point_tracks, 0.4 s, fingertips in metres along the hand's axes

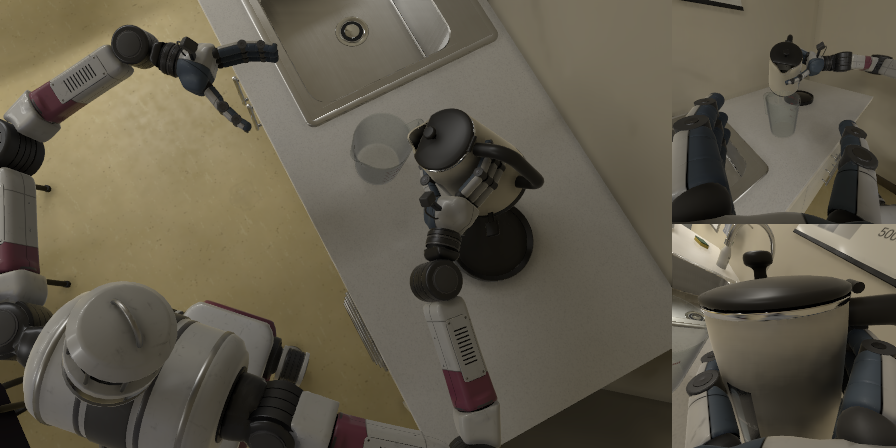R 227 -121 963, 24 -94 25, 74 1 -68, 123, tips 0 -75 145, 23 64 147, 0 66 147, -23 70 148. L -148 -254 983, 95 32 2, -31 94 -12, 126, tips 0 76 145, 23 -74 146, 0 -74 147, -23 -74 147. Camera 1135, 0 -21 -98
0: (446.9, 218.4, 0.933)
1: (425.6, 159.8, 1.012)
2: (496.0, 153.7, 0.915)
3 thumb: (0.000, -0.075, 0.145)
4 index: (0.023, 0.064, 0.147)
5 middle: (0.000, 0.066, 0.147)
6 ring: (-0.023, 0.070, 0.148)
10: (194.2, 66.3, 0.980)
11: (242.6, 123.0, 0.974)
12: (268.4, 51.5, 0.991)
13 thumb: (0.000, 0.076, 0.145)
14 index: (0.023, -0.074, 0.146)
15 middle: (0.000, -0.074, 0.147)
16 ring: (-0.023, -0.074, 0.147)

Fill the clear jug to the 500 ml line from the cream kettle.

0: (438.4, 215.3, 0.926)
1: (425.6, 159.3, 1.008)
2: (480.5, 147.8, 0.906)
3 thumb: (0.000, -0.044, 0.152)
4 index: (0.023, 0.046, 0.150)
5 middle: (0.000, 0.046, 0.150)
6 ring: (-0.023, 0.062, 0.150)
10: (193.5, 66.4, 0.980)
11: (241.9, 123.2, 0.973)
12: (267.7, 51.6, 0.990)
